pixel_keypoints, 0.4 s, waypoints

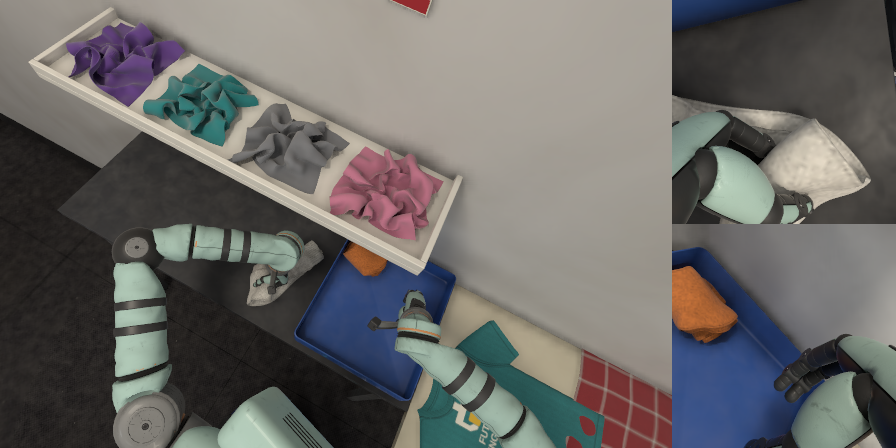R 159 205 847, -12 45 89, 46 -77 45, 43, tips 12 11 105, 17 67 105, 3 67 105. L -201 162 956, -81 38 45, -56 -25 -79, 10, tips 13 -27 105, 17 -50 105, 4 -50 105. Base. Camera 1776, 12 -45 -89

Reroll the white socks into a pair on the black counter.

R583608500560648498571609501t500500500i500500500m500499500 L450566475419589500432589502t500504500i500495500m500495500 B500500500
